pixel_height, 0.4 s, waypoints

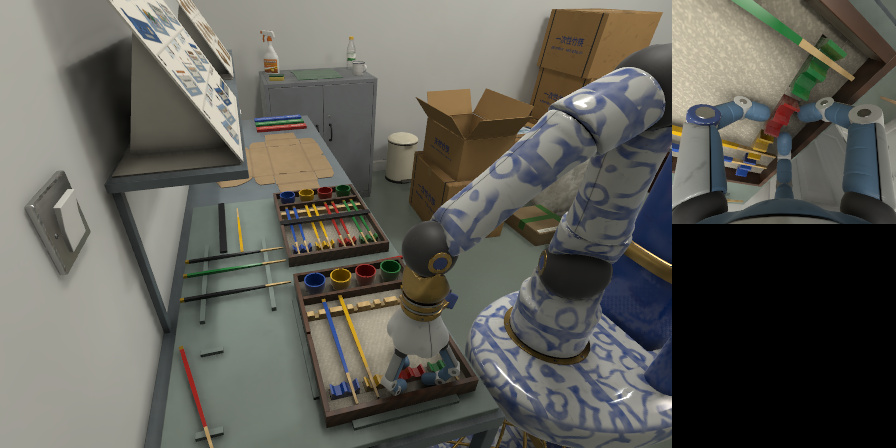R 121 543 373, -1 100 -8, 25 -8 -97, 34, tips 0 -25 133, 21 13 132, -22 13 132. Base. Camera 569, 0 54 84, 100 0 0

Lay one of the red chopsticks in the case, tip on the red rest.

R410372041t500500500i500501500m500500500 B500500500
